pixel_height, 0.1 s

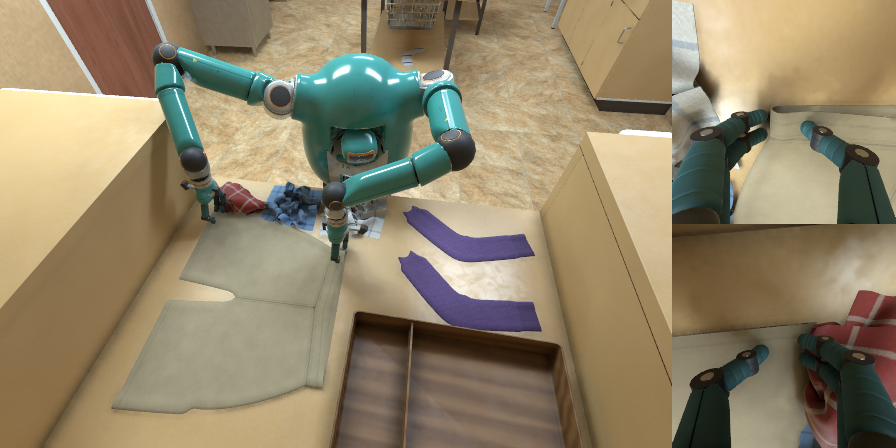R -442 854 774, -4 100 1, 21 0 98, 32, tips 0 -26 145, 12 23 146, -12 24 146. L -31 856 608, 0 100 0, -22 0 -98, 36, tips 0 27 145, 12 -26 147, -12 -26 147. Base. Camera 878, -4 77 64, 100 5 0

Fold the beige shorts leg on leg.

R215213022500500500501t500500500i500501501m500499500 L338251019500500500501t500500500i500500500m500500500 B500500500
